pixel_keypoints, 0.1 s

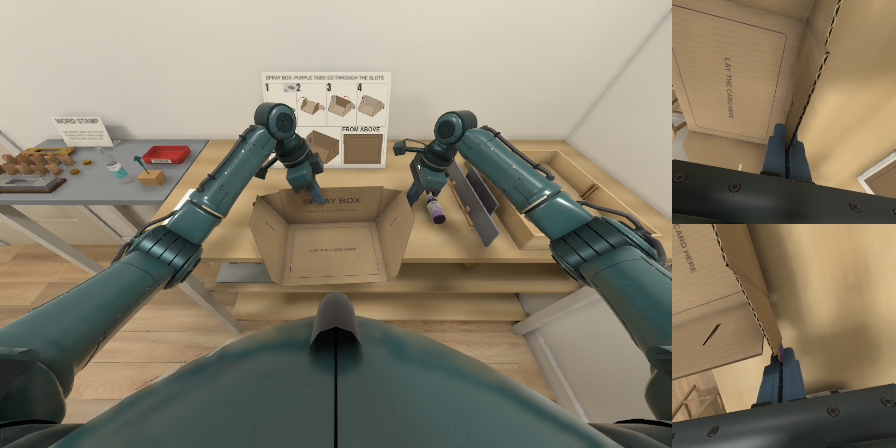R 195 -59 604, -21 64 74, 3 -75 66, 2. L -43 -67 573, 34 60 72, -4 -76 65, 1. Base. Head 0 49. Camera 1266, 0 -66 -75

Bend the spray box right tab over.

R594414487571470500571465490 L461402500482457496482462505 B500500500 E500499
